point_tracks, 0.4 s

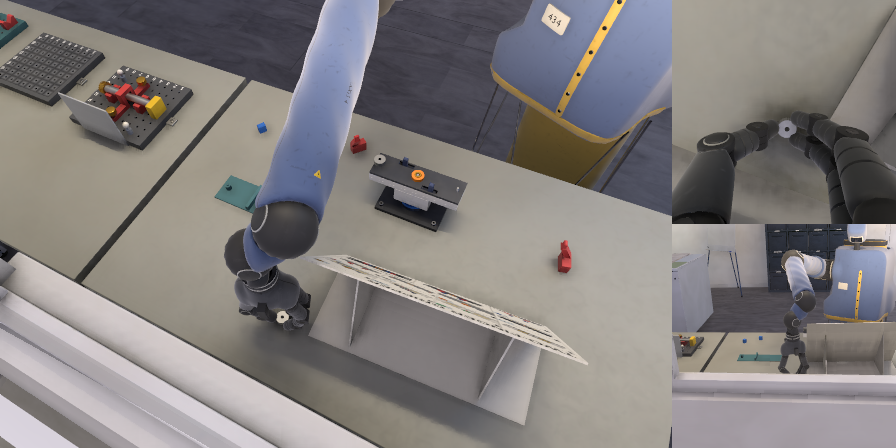R -110 181 911, 6 52 85, 100 3 -9, 13, tips 0 -18 176, 15 18 178, -15 18 177. Base. Camera 1746, -6 -52 -85
0: (267.6, 290.8, 0.809)
1: (270.6, 314.5, 0.913)
2: (287.2, 315.3, 0.910)
3: (0.000, -0.018, 0.176)
4: (0.015, 0.018, 0.178)
5: (-0.015, 0.018, 0.177)
base: (0.000, 0.000, 0.000)

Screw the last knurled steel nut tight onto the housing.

0: (259.3, 247.6, 0.788)
1: (266.5, 279.5, 0.889)
2: (276.3, 275.5, 0.892)
3: (0.000, -0.008, 0.172)
4: (0.015, 0.010, 0.175)
5: (-0.015, 0.011, 0.175)
